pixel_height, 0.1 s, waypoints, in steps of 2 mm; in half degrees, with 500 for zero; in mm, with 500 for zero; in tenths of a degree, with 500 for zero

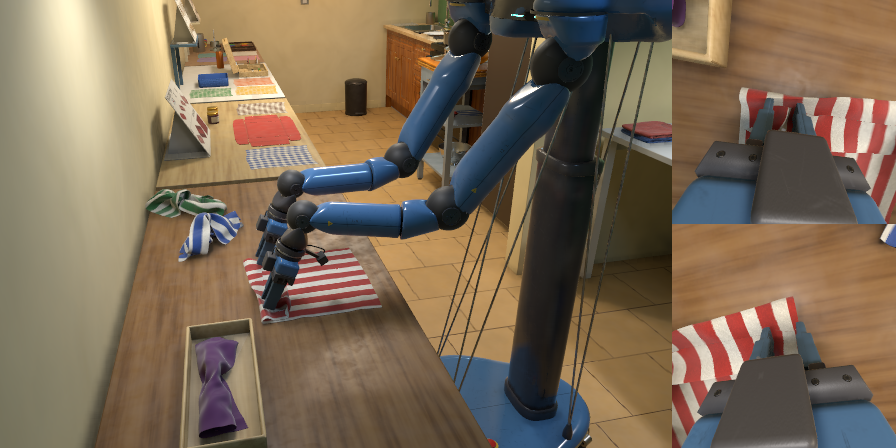R -214 719 1340, -40 91 -8, -20 0 98, 34. L -171 715 1121, -40 91 -8, -20 0 98, 30. Base. Camera 1540, -1 42 91, 100 2 0

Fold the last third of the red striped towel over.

R261256410500500500492 L268299413500500500492 B500500500
